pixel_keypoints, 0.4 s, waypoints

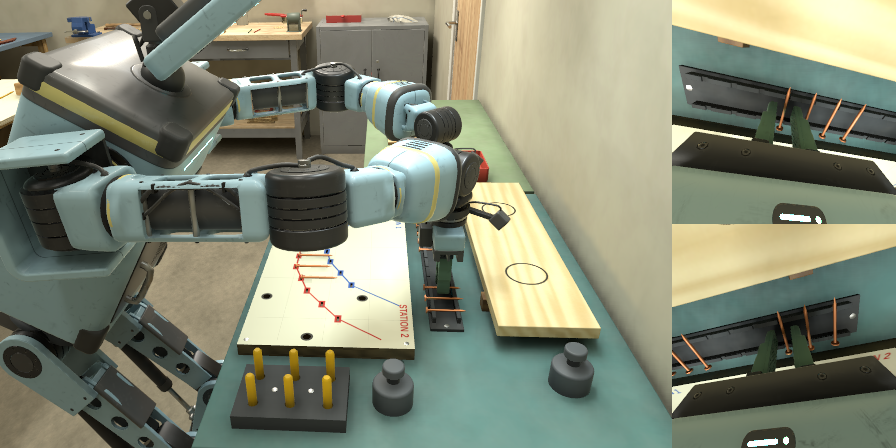R 187 101 978, 2 89 45, -8 45 -89, 21. L 204 -7 1191, 2 89 46, -8 46 -89, 21. Base. Camera 1406, -2 -89 -45

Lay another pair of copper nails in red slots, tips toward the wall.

R609496502 L597419501595502501593490501 B500500500
